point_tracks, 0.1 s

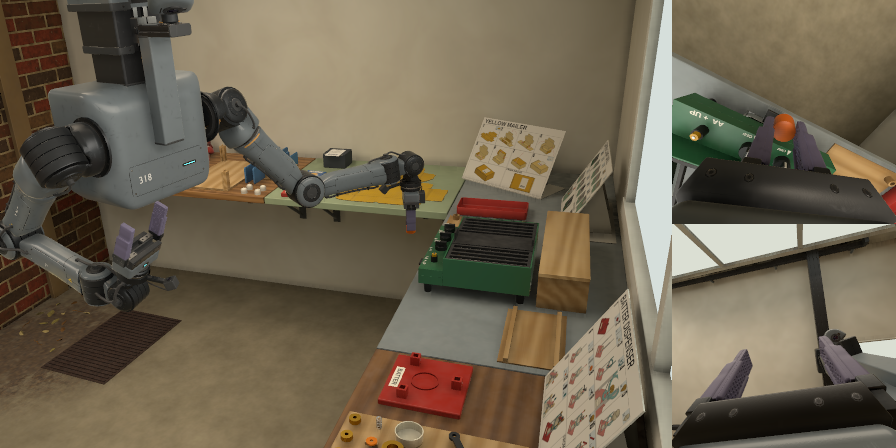R -384 -8 1246, 34 -75 -56, 39 -43 81, 94. L 245 2 2037, 5 93 37, 4 -38 93, 29. Base. Camera 932, -5 -92 -38
0: (134.0, 262.0, 1.313)
1: (124.4, 231.5, 1.199)
2: (161.0, 207.2, 1.292)
10: (409.5, 189.1, 1.992)
11: (409.2, 220.9, 2.059)
12: (410.2, 226.6, 2.014)
base: (0.000, 0.000, 0.000)

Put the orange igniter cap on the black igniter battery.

0: (134.0, 261.9, 1.313)
1: (124.5, 231.5, 1.199)
2: (161.0, 207.2, 1.292)
10: (410.3, 189.5, 1.987)
11: (410.1, 221.9, 2.051)
12: (410.9, 226.7, 2.013)
